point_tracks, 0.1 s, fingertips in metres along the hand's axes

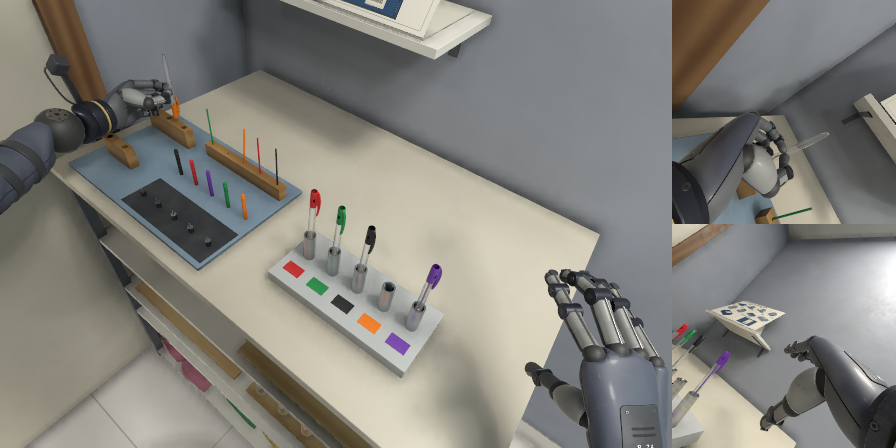R 227 112 432, -9 -37 92, 5 -93 -37, 96, tips 15 -12 123, 21 106 124, 4 106 125, -13 107 122, -28 104 102. L -324 -265 806, 92 -19 35, 39 59 -71, 0, tips 17 -37 106, 19 -52 107, 7 -45 64, -10 -42 57, -22 -41 52. Base. Camera 553, 8 -68 -72
0: (632.1, 418.6, 0.322)
1: (533.6, 369.8, 0.454)
2: (559.5, 279.8, 0.411)
3 thumb: (0.015, -0.012, 0.123)
4 index: (0.021, 0.106, 0.124)
5 middle: (0.004, 0.106, 0.125)
6 ring: (-0.013, 0.107, 0.122)
7 little: (-0.028, 0.104, 0.102)
10: (106.6, 95.1, 0.764)
11: (174.0, 92.4, 0.799)
12: (172.9, 88.9, 0.813)
13 thumb: (0.017, -0.037, 0.106)
14 index: (0.019, -0.052, 0.107)
15 middle: (0.007, -0.045, 0.064)
16 ring: (-0.010, -0.042, 0.057)
17 little: (-0.022, -0.041, 0.052)
base: (0.000, 0.000, 0.000)

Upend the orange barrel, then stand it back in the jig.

0: (632.3, 418.7, 0.322)
1: (533.7, 369.8, 0.454)
2: (559.6, 279.8, 0.411)
10: (104.7, 92.5, 0.759)
11: (172.2, 88.2, 0.791)
12: (171.3, 85.0, 0.806)
13 thumb: (0.018, -0.041, 0.104)
14 index: (0.020, -0.050, 0.106)
15 middle: (0.007, -0.045, 0.065)
17 little: (-0.021, -0.041, 0.053)
